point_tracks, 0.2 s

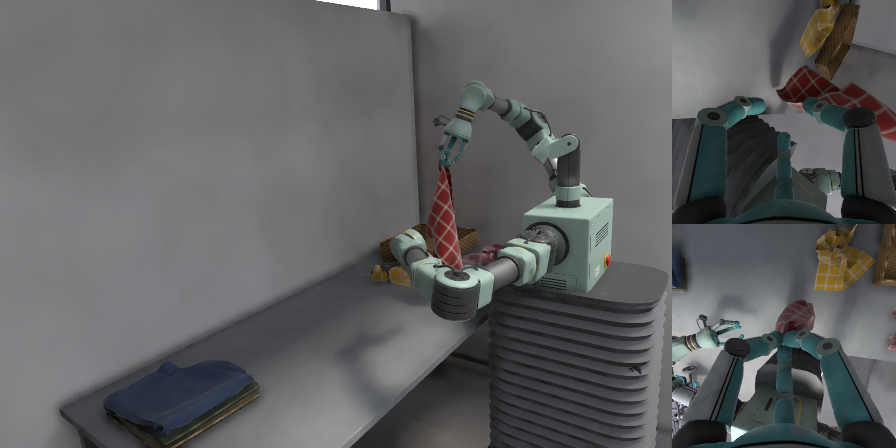R 373 -212 1663, -35 91 24, 87 22 43, 1, tips 0 -9 146, 7 3 145, -7 5 146. L 263 144 1493, 31 35 88, -58 -66 47, 49, tips 0 33 147, 28 -16 146, -28 -16 147. Base. Camera 1492, -8 -97 -24
0: (458.5, 127.4, 1.634)
1: (441.8, 160.1, 1.658)
2: (446.5, 161.8, 1.667)
3: (0.000, -0.009, 0.146)
4: (0.007, 0.003, 0.145)
5: (-0.007, 0.005, 0.146)
10: (414.4, 258.6, 1.387)
11: (413.3, 261.9, 1.510)
12: (428.4, 277.9, 1.477)
13: (0.000, 0.033, 0.147)
14: (0.028, -0.016, 0.146)
15: (-0.028, -0.016, 0.147)
base: (0.000, 0.000, 0.000)

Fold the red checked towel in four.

0: (458.5, 127.4, 1.634)
1: (436.8, 158.3, 1.649)
2: (451.4, 163.5, 1.677)
3: (0.000, 0.024, 0.121)
4: (-0.029, -0.017, 0.109)
5: (0.030, -0.017, 0.107)
10: (414.4, 258.5, 1.387)
11: (413.3, 261.9, 1.510)
12: (428.5, 278.0, 1.477)
15: (-0.028, -0.017, 0.146)
